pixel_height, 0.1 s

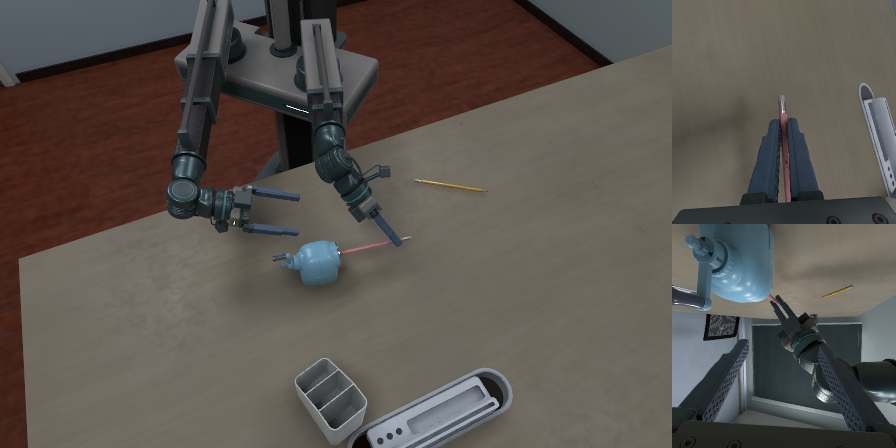R -92 798 601, 96 28 5, -2 -10 99, 79. L 146 892 594, 63 67 -39, 18 -62 -77, 7. Camera 958, 0 81 58, 100 0 0

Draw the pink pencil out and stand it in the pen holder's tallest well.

R303222158492486500500 L395239067500500500493
